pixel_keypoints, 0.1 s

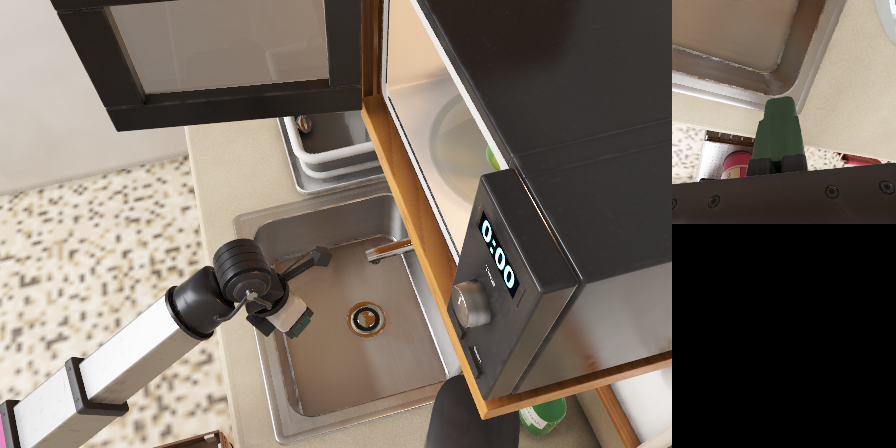R -63 163 968, 37 53 76, 67 42 -62, 0. Camera 2014, -4 -56 -83

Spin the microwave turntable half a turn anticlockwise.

R398573460438618462447625461
